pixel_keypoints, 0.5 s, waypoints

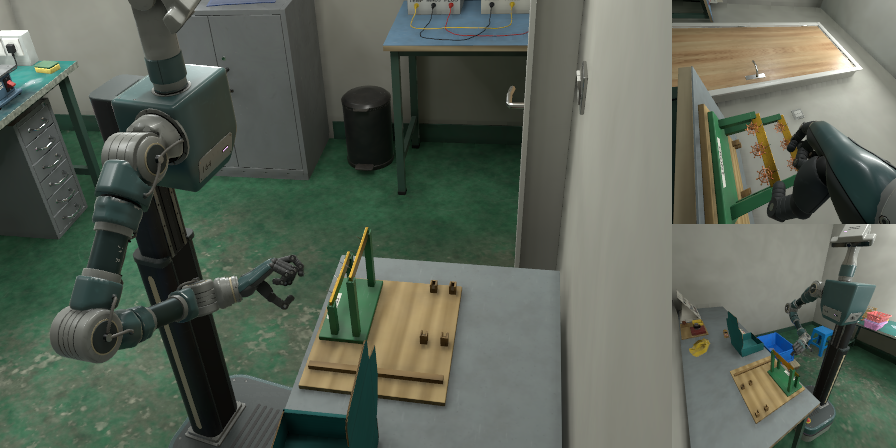R -80 144 1607, 92 39 6, 38 -92 11, 28, tips 16 17 107, 16 77 107, 6 44 74, -10 40 66, -22 39 60. Base. Camera 1938, -10 -81 -58

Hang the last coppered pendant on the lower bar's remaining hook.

done
